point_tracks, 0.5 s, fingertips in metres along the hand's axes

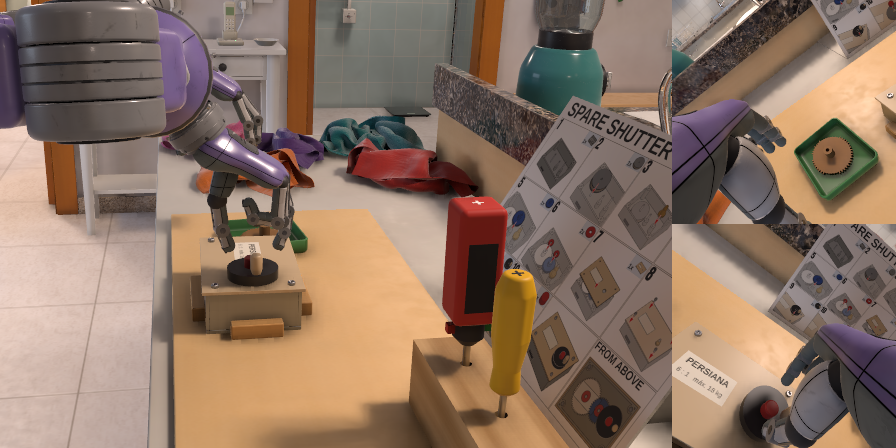R -96 18 940, -3 94 34, 98 -4 19, 26, tips 15 19 124, 15 76 125, 6 43 74, -10 40 66. L -176 -114 1194, -3 94 33, -98 3 -18, 85, tips 15 3 124, 21 -96 126, 4 -97 125, -12 -98 122. Base. Camera 445, 3 -94 -33
0: (252.0, 137.7, 0.899)
1: (232.5, 239.7, 0.935)
2: (272.3, 238.0, 0.944)
3 thumb: (0.015, 0.019, 0.124)
4 index: (0.015, 0.076, 0.125)
5 middle: (0.006, 0.043, 0.074)
6 ring: (-0.010, 0.040, 0.066)
10: (214.2, 63.3, 1.154)
11: (179.3, 145.9, 1.185)
12: (251.2, 144.9, 1.204)
13 thumb: (0.015, 0.003, 0.124)
14 index: (0.021, -0.096, 0.126)
15 middle: (0.004, -0.097, 0.125)
16 ring: (-0.012, -0.098, 0.122)
base: (0.000, 0.000, 0.000)

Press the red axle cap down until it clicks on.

0: (238.3, 83.9, 0.832)
1: (211.6, 196.1, 0.867)
2: (266.6, 194.5, 0.878)
3 thumb: (0.015, 0.009, 0.124)
4 index: (0.015, 0.084, 0.125)
10: (214.0, 63.3, 1.154)
11: (179.3, 145.9, 1.185)
12: (251.0, 144.9, 1.204)
13 thumb: (0.015, 0.002, 0.124)
